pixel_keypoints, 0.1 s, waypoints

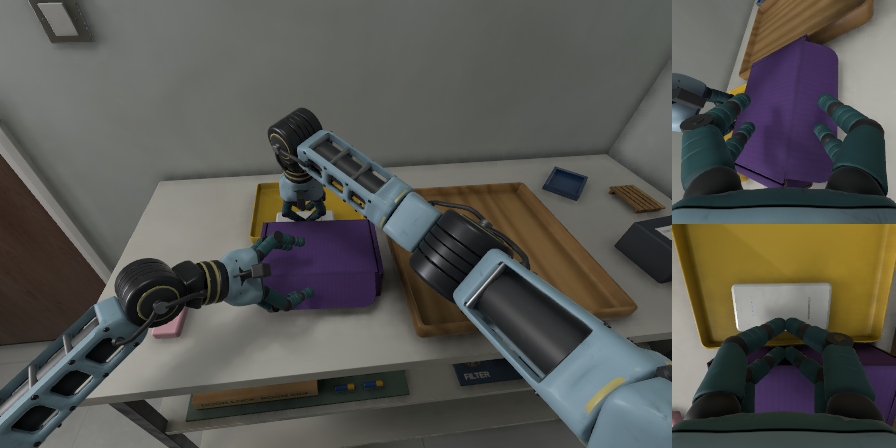R -68 -24 691, -2 53 85, 100 -4 4, 0, tips 19 -5 130, 19 8 130, -19 7 130, -19 -6 130. L -69 77 541, 71 -3 70, 19 97 -15, 69, tips 19 42 131, 19 -43 131, -19 -43 131, -19 44 131. Base. Head -16 42. Camera 520, 0 -74 -68

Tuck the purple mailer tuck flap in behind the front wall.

R464430501463483501475482501t500502499i500495499m500497499r500502499 L392598486463619489455538488t500500500i500500500m500500499r500485500 B500500500 E504500
